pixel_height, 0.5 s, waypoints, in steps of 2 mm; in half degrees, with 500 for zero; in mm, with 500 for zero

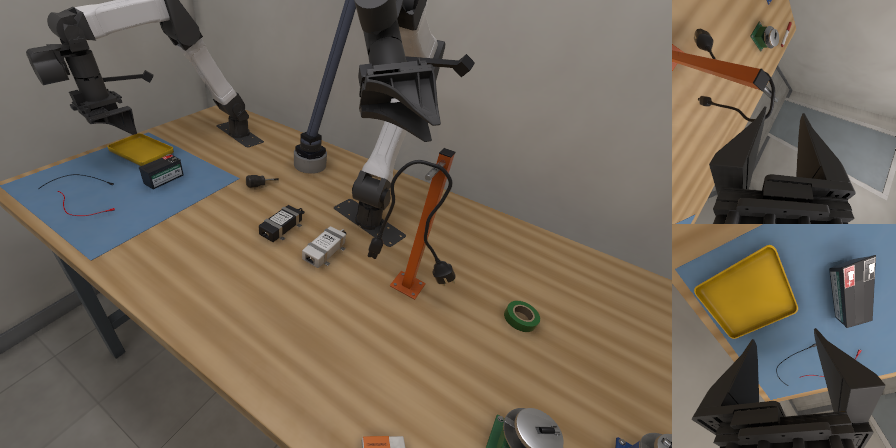R -526 468 929, 5 100 3, 73 -2 -68, 75. L 161 230 522, 18 55 -81, -5 -82 -57, 45. Camera 1388, 5 64 77, 100 -8 0

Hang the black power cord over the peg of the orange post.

R126124460 L428095602491510503530
